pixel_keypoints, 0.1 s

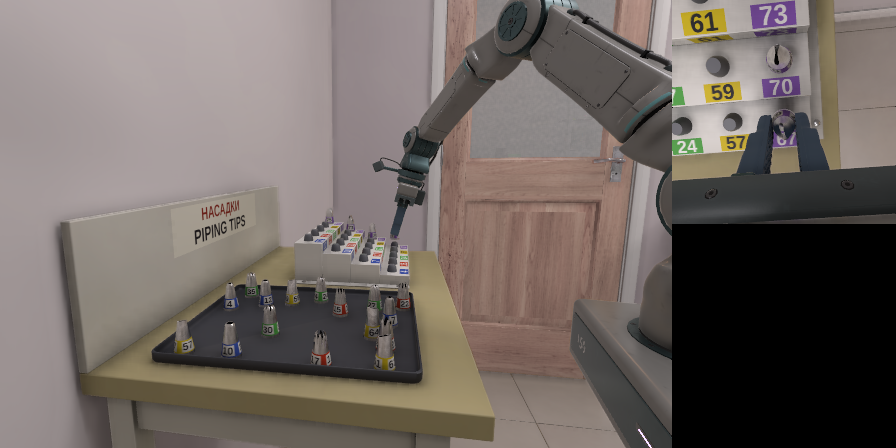R 153 14 953, -25 95 19, 18 -15 97, 19. Camera 233, -1 -99 -16

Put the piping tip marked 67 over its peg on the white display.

R571439500558509504558505496
